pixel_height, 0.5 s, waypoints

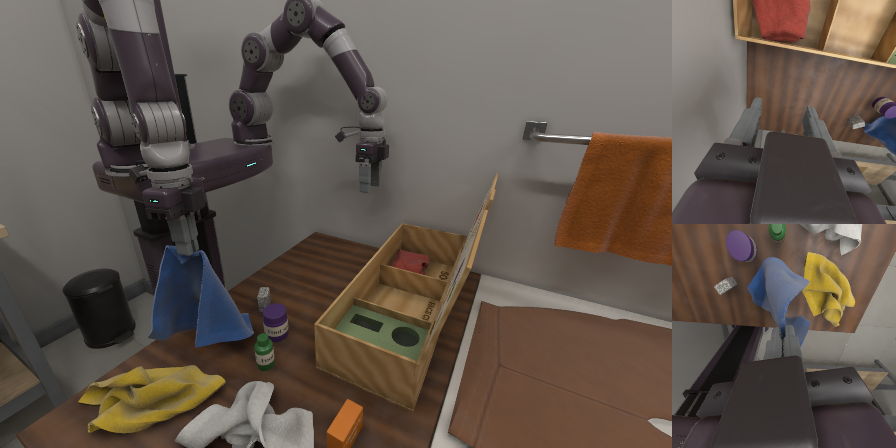R -282 283 531, 1 100 -1, -25 -1 -97, 6. L 96 268 870, 1 100 0, -50 0 -87, 60. Base. Camera 532, 0 41 91, 100 1 0

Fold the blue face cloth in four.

R193204328500470501499 L369184263500500500500 B500500500
